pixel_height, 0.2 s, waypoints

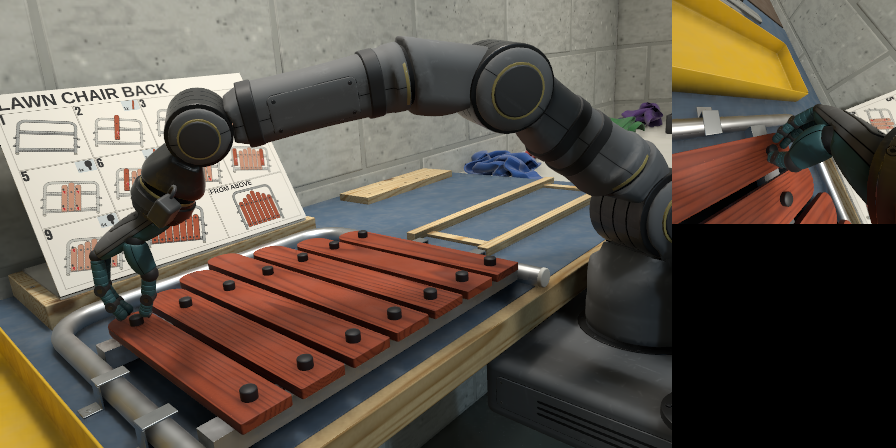R -246 228 547, 0 100 1, -98 0 19, 13, tips 13 26 105, 20 50 105, 5 52 106. Base. Camera 289, -3 27 96, 100 10 0

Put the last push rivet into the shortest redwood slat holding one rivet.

R131301067499500500505t500498500i500504500m500503500 B500501500
